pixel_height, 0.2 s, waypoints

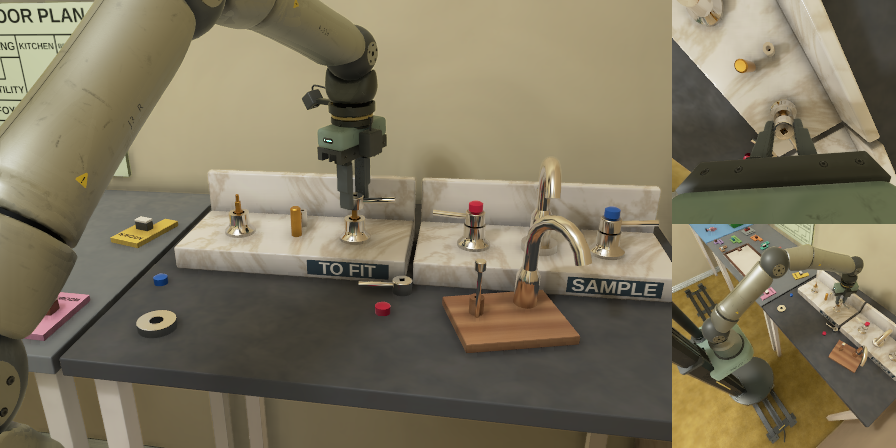R 19 350 931, 1 100 2, 65 -2 76, 27. Base. Camera 460, -1 39 92, 100 3 0

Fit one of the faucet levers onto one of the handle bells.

R353211084498500501473 B500500500
